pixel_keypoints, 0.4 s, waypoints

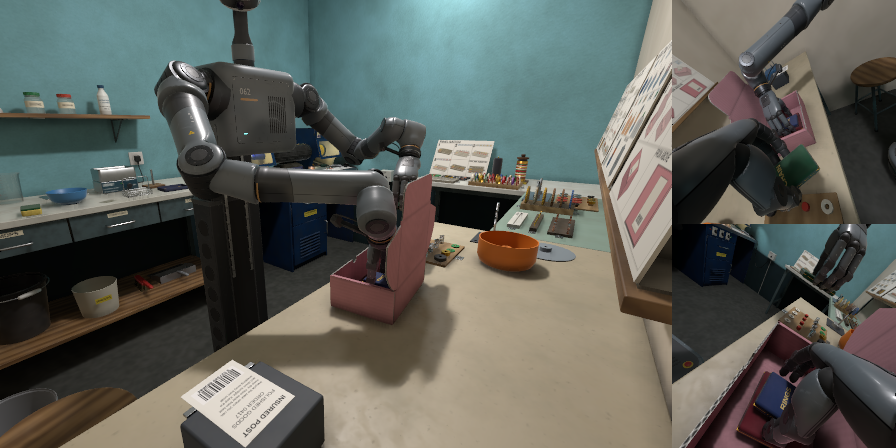R 104 127 761, -8 93 35, 55 -25 80, 66, tips 17 6 124, 27 87 125, 6 90 125, -16 87 121. L 185 -62 936, -3 95 30, 23 -28 93, 40, tips 17 -18 124, 26 -75 124, 6 -74 124, -15 -73 121. Base. Camera 1204, -1 -96 -30

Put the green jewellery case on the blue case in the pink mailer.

R549493490535573494550555487t500499500i500500500m500498500r500500500 L565406499562465492561470507t501481496i499510498m500507498r500503499
